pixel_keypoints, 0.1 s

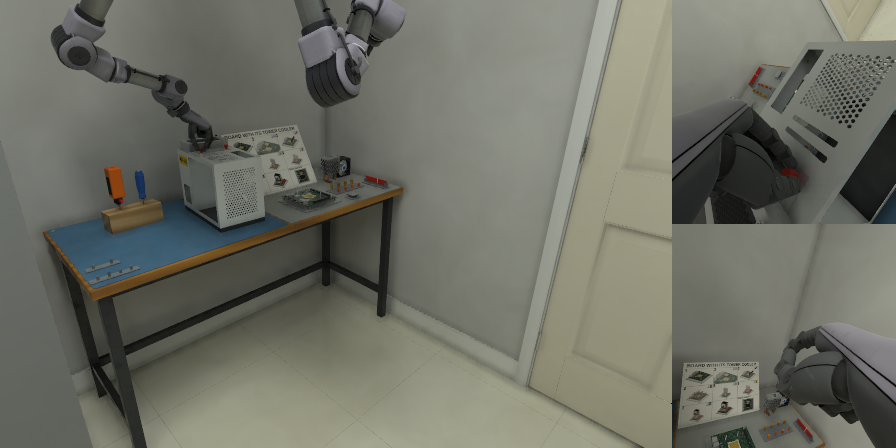R 33 -486 1226, -44 56 70, 3 -77 63, 0, tips 33 78 95, 26 110 121, 5 40 64, -11 38 58, -27 36 55. L -497 -283 1528, -12 86 50, -92 9 -37, 8, tips 15 -34 125, 21 -56 126, 5 -57 126, -11 -40 66, -27 -38 59. Base. Camera 1353, 1 -92 -38

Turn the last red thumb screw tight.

R530200500t500500500i500500500m500500500r500500500l500499501 L364337500362385501367384499t503475490i499513494m500509494r500500497l500500498 B500500500
